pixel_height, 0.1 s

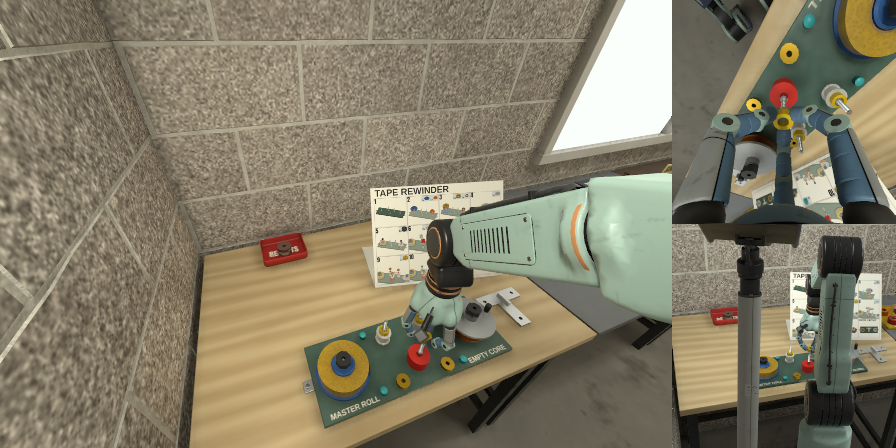R 188 511 313, 0 100 -1, -43 1 90, 18, tips 0 -17 146, 14 8 146, -15 9 146. Base. Camera 619, 0 58 81, 100 0 0

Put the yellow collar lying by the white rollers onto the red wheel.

R424336101500500500485t500510495i487492493m513493493
